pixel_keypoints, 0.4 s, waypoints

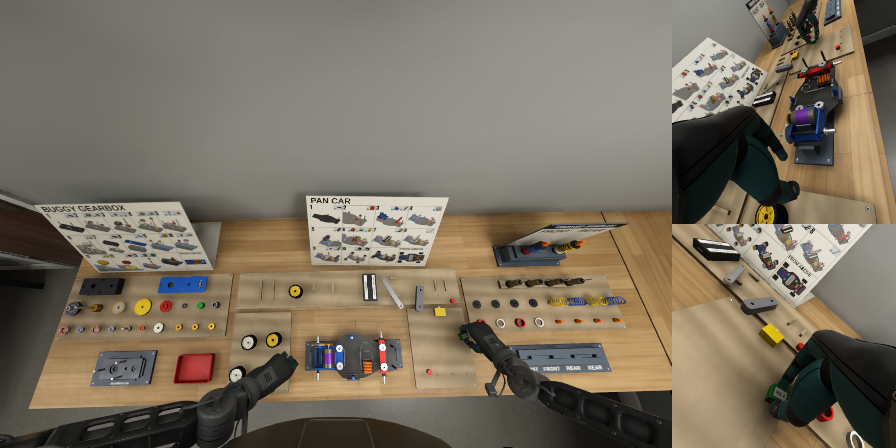R 424 366 791, 0 37 93, -25 -90 35, 8, tips 15 29 124, 16 60 126, 6 44 66, -10 41 57. L -144 407 675, -1 36 93, -81 54 -21, 17, tips 15 -24 124, 15 -70 125, 6 -43 74, -10 -40 66. Base. Head 0 69. Camera 888, 0 -36 -93

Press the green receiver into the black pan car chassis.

R656671425634671438631662434t501509498i502491496m500501498r500501499 L438730500441723499455707501t500500500i500501500m500500500r500499499 E499500
